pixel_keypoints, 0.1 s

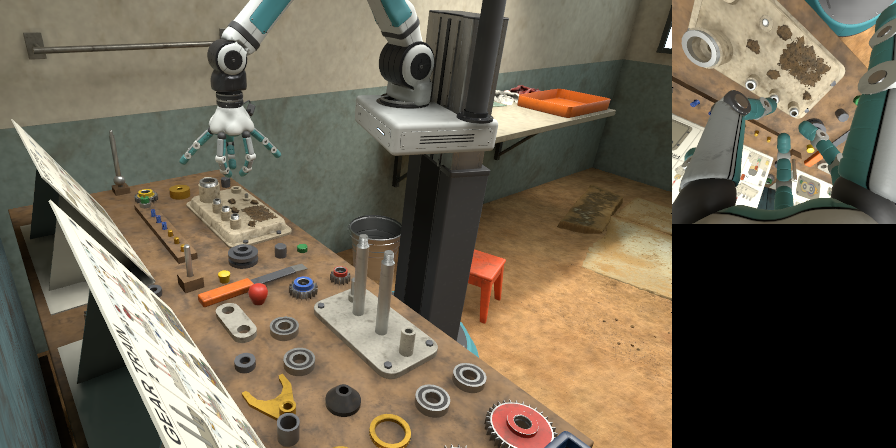R -243 -134 1155, -4 89 45, 32 44 -84, 39, tips 0 -28 147, 113 -36 129, 16 22 146, -16 22 146, -113 -36 129. Base. Camera 572, 4 -89 -45

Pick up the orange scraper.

R396354509396420511401434506t500500500i500500500m500500500r500500500l500500500
